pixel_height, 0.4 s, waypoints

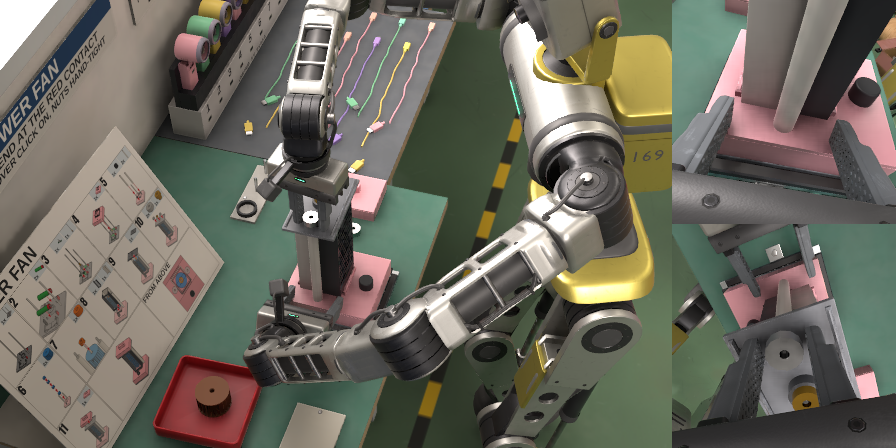R -83 1216 1109, 0 100 0, -90 0 43, 33. L -89 1400 1096, 29 41 87, 95 0 -32, 73. Base. Camera 1459, -3 74 67, 100 4 0

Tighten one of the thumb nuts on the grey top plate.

R310217244500397500500 L314301053498500501500 B500500500
